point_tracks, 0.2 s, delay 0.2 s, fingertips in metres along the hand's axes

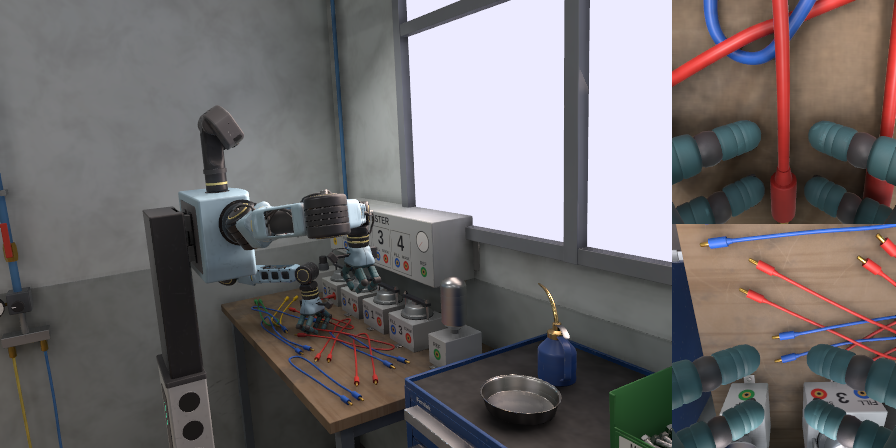R 69 190 1412, 6 98 17, -43 -13 89, 23, tips 19 -20 109, 19 20 109, -19 20 109, -19 -20 109. L -69 385 1789, 14 98 12, -60 18 -78, 24, tips 19 20 109, 19 -20 109, -19 -19 109, -19 20 109. Base. Camera 674, -7 -98 -17
0: (357.7, 249.4, 1.391)
1: (363.9, 293.9, 1.392)
2: (356.4, 290.0, 1.431)
3 thumb: (0.019, -0.020, 0.109)
4 index: (0.019, 0.020, 0.109)
5 middle: (-0.019, 0.020, 0.109)
6 ring: (-0.019, -0.020, 0.109)
10: (310.2, 300.2, 1.775)
11: (311.3, 335.7, 1.772)
12: (319.2, 331.3, 1.807)
13 thumb: (0.019, 0.020, 0.109)
14 index: (0.019, -0.020, 0.109)
15 middle: (-0.019, -0.019, 0.109)
16 ring: (-0.019, 0.020, 0.109)
base: (0.000, 0.000, 0.000)

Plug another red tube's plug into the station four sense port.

0: (357.5, 249.4, 1.391)
1: (363.8, 293.9, 1.392)
2: (356.3, 290.0, 1.431)
3 thumb: (0.019, -0.020, 0.110)
10: (310.3, 302.0, 1.776)
11: (312.3, 336.9, 1.776)
12: (318.4, 333.5, 1.803)
13 thumb: (0.019, 0.015, 0.109)
14 index: (0.019, -0.015, 0.109)
15 middle: (-0.019, -0.015, 0.109)
16 ring: (-0.019, 0.016, 0.109)
